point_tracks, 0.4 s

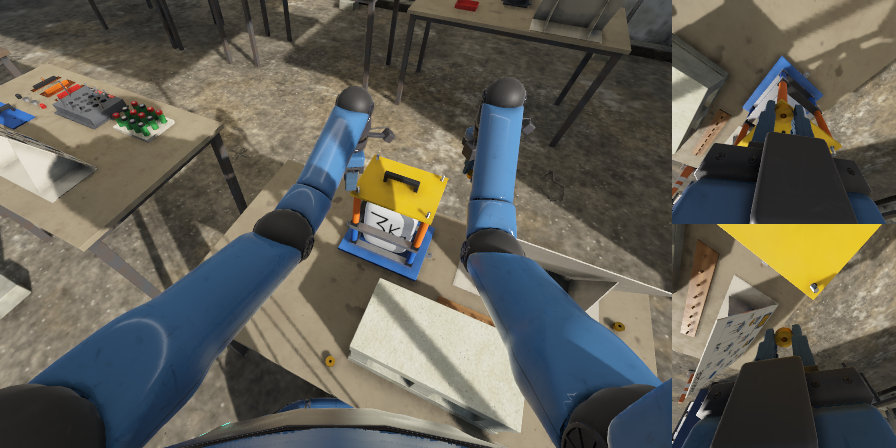R 357 -132 790, 11 53 84, -34 -78 53, 24. L 38 -114 806, 0 58 81, -7 -81 58, 26. Base. Head 0 54. Camera 910, 0 -58 -81
0: (486.2, 136.9, 0.689)
1: (477.0, 178.1, 0.779)
2: (467.1, 166.5, 0.802)
10: (351.3, 144.4, 0.708)
11: (348.3, 174.0, 0.819)
12: (350.0, 186.6, 0.793)
base: (0.000, 0.000, 0.000)
head: (0.001, 0.948)

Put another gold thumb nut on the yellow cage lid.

0: (464.3, 135.6, 0.713)
1: (452.5, 174.7, 0.805)
2: (447.4, 170.1, 0.816)
10: (351.0, 144.3, 0.709)
11: (348.6, 177.4, 0.812)
12: (349.3, 182.9, 0.800)
